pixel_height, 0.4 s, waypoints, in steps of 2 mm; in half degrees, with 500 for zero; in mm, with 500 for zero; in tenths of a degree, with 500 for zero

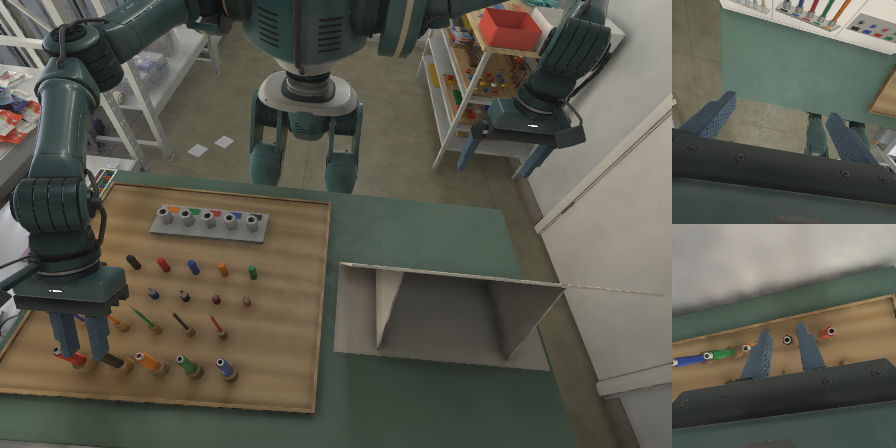R -310 485 121, -3 83 -55, -100 0 5, 30. L 327 377 429, 0 100 0, -100 0 6, 110. Base. Camera 1420, 7 80 59, 100 -9 0

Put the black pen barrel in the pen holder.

R100355445 B500500500
